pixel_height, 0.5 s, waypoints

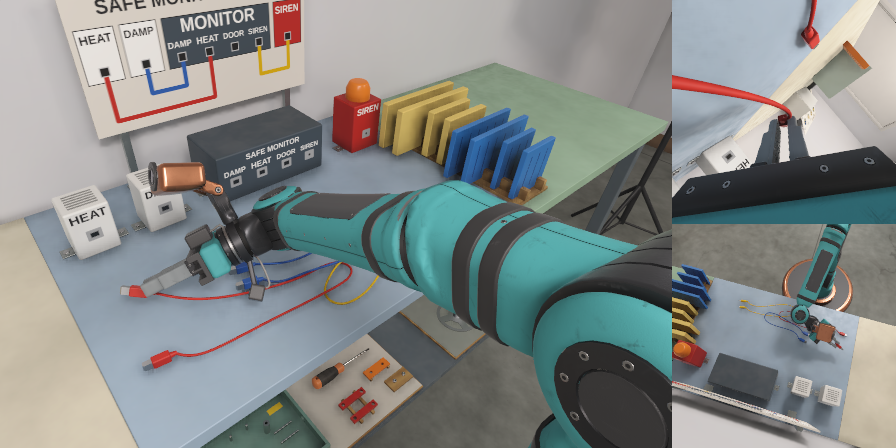R -257 512 486, -87 32 -36, 19 -47 -86, 12. Camera 579, 2 62 78, 100 -4 0

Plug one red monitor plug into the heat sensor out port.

R146260073439545503494
